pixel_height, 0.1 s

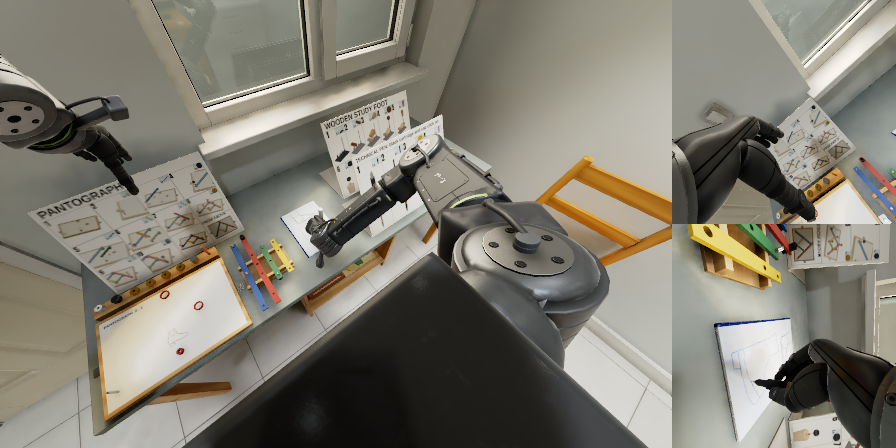R -46 655 422, 35 81 46, -83 4 56, 7, tips 15 30 104, 18 51 105, 4 47 104, -8 28 88, -14 28 74. L -362 269 295, 0 100 0, 59 0 -81, 81, tips 13 10 103, 18 -89 104, 3 -90 105, -11 -90 102, -24 -88 86. Base. Head -36 55. Camera 711, 0 82 57, 100 0 0

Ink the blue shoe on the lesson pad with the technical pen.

R319233055500500500493t498509497i499493498m500497499r500498498l501500499 L127171442
